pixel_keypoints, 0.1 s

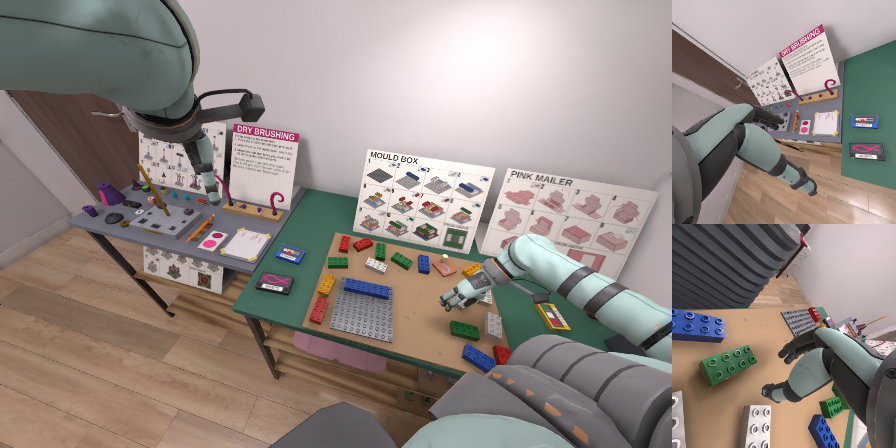R 313 210 579, -6 73 68, -98 7 -16, 43, tips 12 11 104, 18 67 105, 4 67 105. L -197 -65 346, -5 74 67, 52 60 -61, 81, tips 13 10 103, 18 -89 104, 3 -90 105. Base. Camera 594, 5 -74 -67

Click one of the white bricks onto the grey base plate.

R664588487649629477627626497t500500500i500500500m500500500 L340306500 B500500500
